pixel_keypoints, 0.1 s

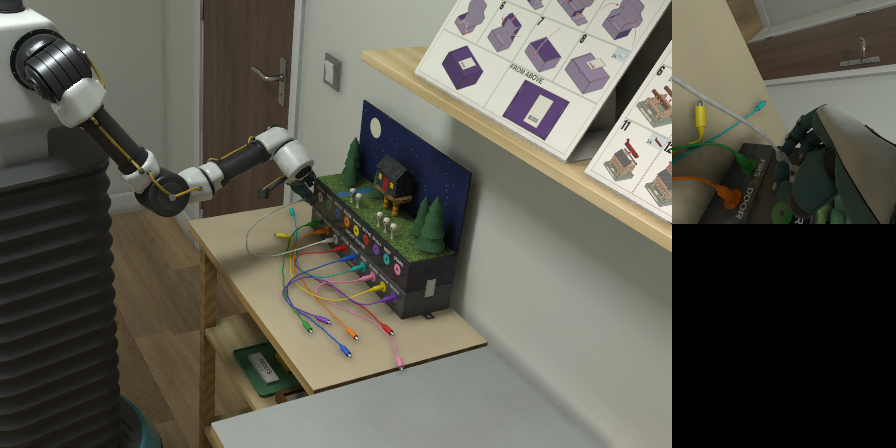R -68 -60 2138, 45 62 64, -46 -45 76, 1, tips 17 34 106, 19 57 108, 6 44 66, -10 41 59, -22 41 53. Base. Camera 1067, 8 -88 -47

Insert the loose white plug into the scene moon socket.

R450417500473465501472462498t500502499i501496498m500500500r500500500l500501499 B500500500
